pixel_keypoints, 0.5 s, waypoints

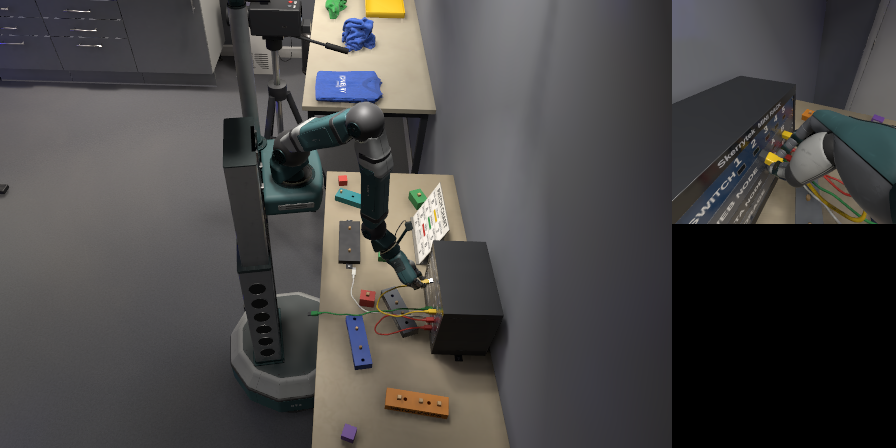R 268 180 1552, 63 42 65, 12 78 -62, 1, tips 16 35 124, 16 57 125, 7 45 63. Base. Camera 1423, 2 -69 -73

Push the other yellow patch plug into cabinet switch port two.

R567565499587583498589588501t503530486i506471484m500500500 B500500500
